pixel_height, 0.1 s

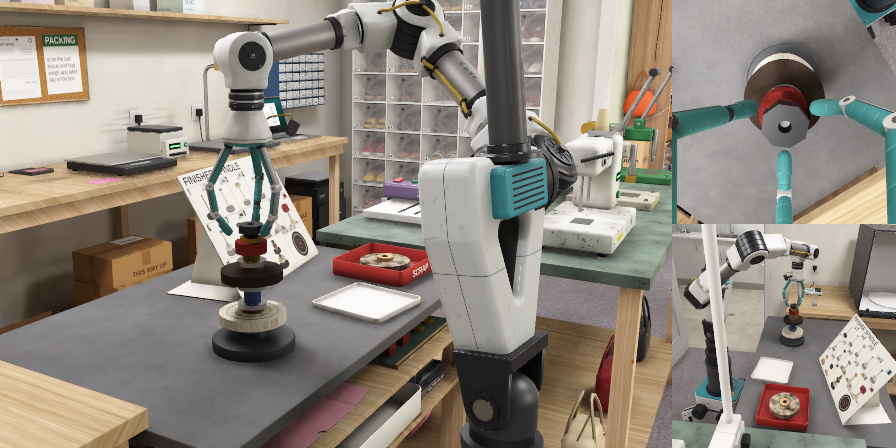R -151 297 1228, 0 100 -1, -18 -1 -98, 58, tips 0 -36 200, 31 18 199, -30 18 200. Base. Camera 519, 0 23 97, 100 0 0

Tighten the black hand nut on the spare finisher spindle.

R248214244501503500510t500493500i506504500m493503500 B500500500
